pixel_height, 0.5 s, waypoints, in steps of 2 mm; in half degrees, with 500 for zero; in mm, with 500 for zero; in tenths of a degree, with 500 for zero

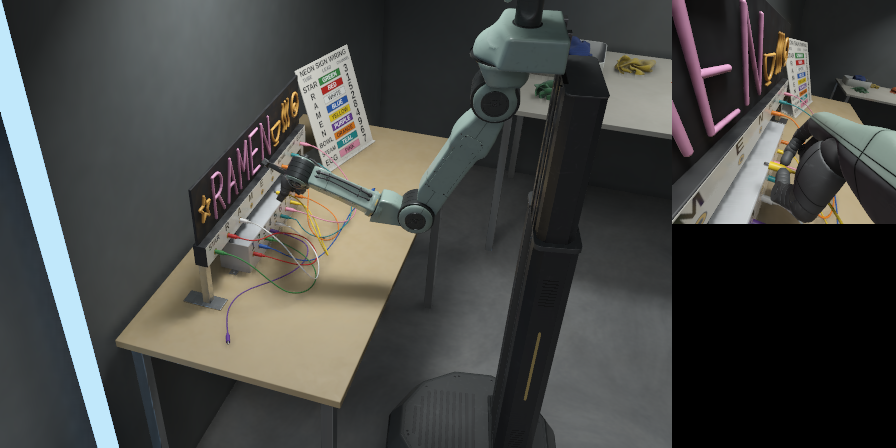R -157 1289 1932, -40 89 20, 39 -4 92, 0, tips 23 41 129, 25 65 131, 8 54 76, -13 52 68. Base. Camera 2305, 0 59 81, 100 0 0

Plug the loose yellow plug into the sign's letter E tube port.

R281196504500500501501t500504498i500496498m500500501r500500501 B500500500
